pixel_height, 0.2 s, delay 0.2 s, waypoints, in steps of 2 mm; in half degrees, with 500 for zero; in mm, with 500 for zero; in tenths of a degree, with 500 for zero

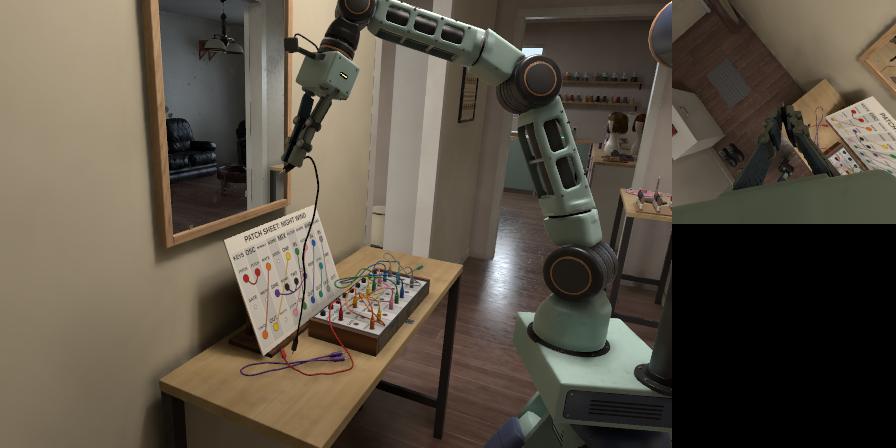R -70 115 847, -35 90 -25, -61 -2 79, 11. Base. Camera 1450, 1 28 96, 100 -3 0

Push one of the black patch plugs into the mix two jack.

R311185639514491482490 B500499500
